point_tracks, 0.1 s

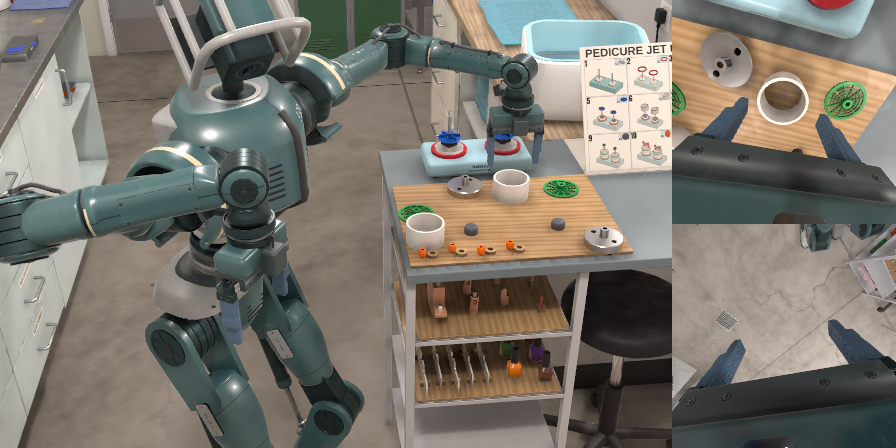R -108 119 1230, 4 85 53, 46 -48 74, 110. L 395 -146 1975, 3 85 53, 100 -6 3, 90. Base. Camera 1040, -4 -85 -53
0: (249.6, 236.1, 1.166)
1: (231.4, 335.8, 1.181)
2: (280.8, 283.7, 1.278)
10: (516.0, 108.3, 1.911)
11: (536.4, 156.1, 1.977)
12: (487.5, 159.0, 1.973)
base: (0.000, 0.000, 0.000)

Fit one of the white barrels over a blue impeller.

0: (249.4, 235.9, 1.166)
1: (231.3, 335.6, 1.181)
2: (280.7, 283.5, 1.278)
10: (515.5, 116.7, 1.917)
11: (535.9, 164.2, 1.982)
12: (487.2, 167.1, 1.979)
